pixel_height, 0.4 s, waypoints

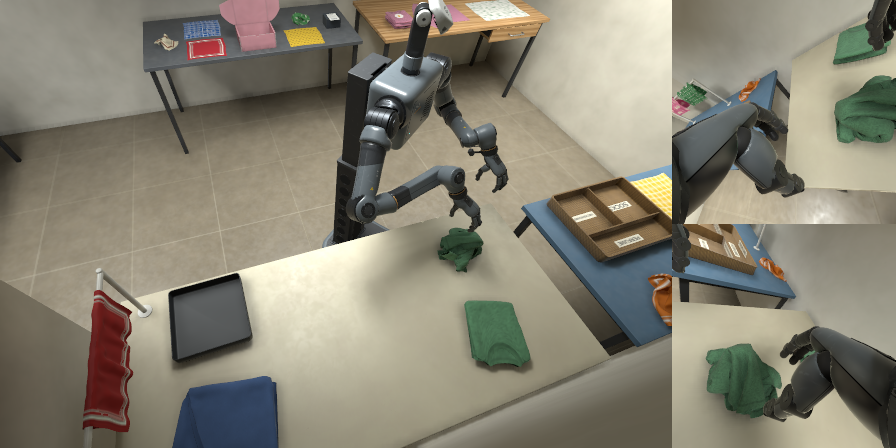R 543 1039 792, 0 100 1, 83 0 -56, 70, tips 17 3 123, 27 90 125, 6 90 125, -16 90 121. L 693 1037 988, 0 100 -1, -71 0 71, 69, tips 17 -4 124, 27 -89 125, 6 -90 124, -16 -90 121. Base. Camera 1252, 3 81 59, 100 -4 0

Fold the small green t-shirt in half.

R462218213500500500499t500500500i500500500m500500500r500500500 L486182215500500500499t500500500i500500500m500500500r500500500 B500500420
